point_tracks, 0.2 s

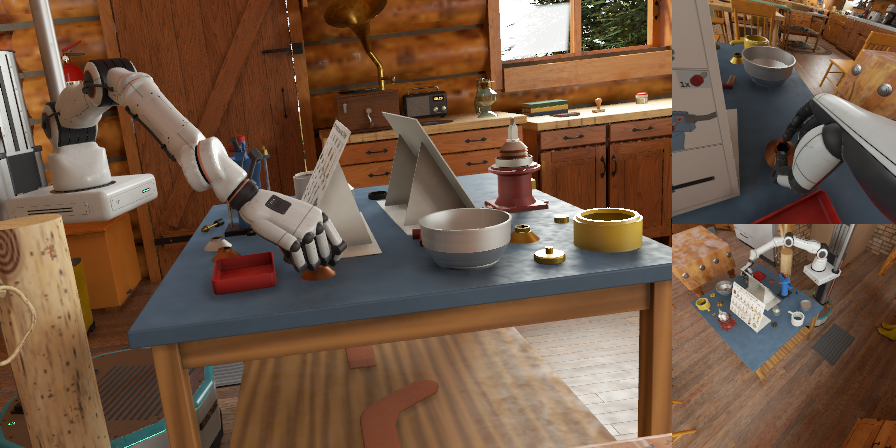R -36 83 1161, 30 78 55, 86 3 -51, 11, tips 24 43 155, 25 88 157, 9 61 95, -14 57 85, -30 58 76. Base. Camera 1097, -11 -97 -23
0: (296.7, 217.1, 1.095)
1: (310.3, 264.4, 1.168)
2: (323.5, 265.5, 1.153)
3: (0.024, 0.043, 0.155)
4: (0.025, 0.088, 0.157)
5: (0.009, 0.061, 0.095)
6: (-0.014, 0.057, 0.085)
7: (-0.030, 0.058, 0.076)
base: (0.000, 0.000, 0.000)

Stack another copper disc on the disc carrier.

0: (296.5, 216.3, 1.094)
1: (312.4, 263.9, 1.166)
2: (321.0, 264.5, 1.155)
3: (0.024, 0.046, 0.154)
4: (0.025, 0.085, 0.156)
5: (0.009, 0.063, 0.094)
6: (-0.014, 0.059, 0.084)
7: (-0.030, 0.058, 0.075)
